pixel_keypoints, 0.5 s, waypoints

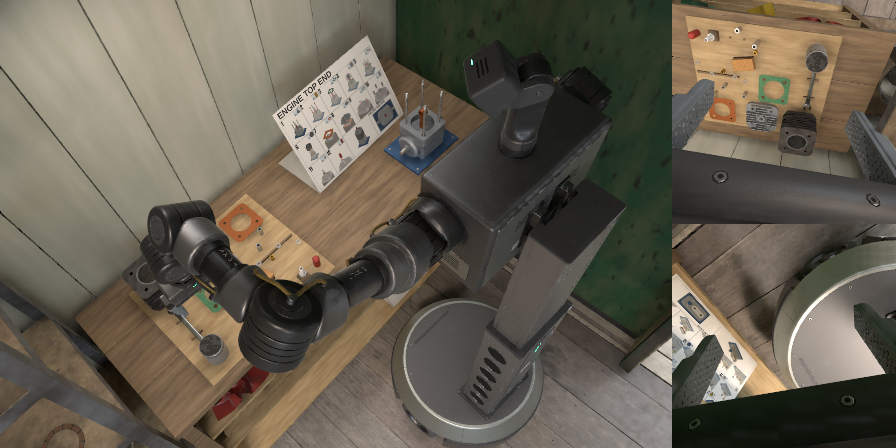R 627 95 1980, 9 51 85, 45 74 -50, 110. L -256 133 1124, 10 39 92, -76 62 -18, 110. Base. Camera 2332, -9 -52 -85

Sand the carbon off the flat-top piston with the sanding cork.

R683513500 L368621575366655583416605560 B500500500
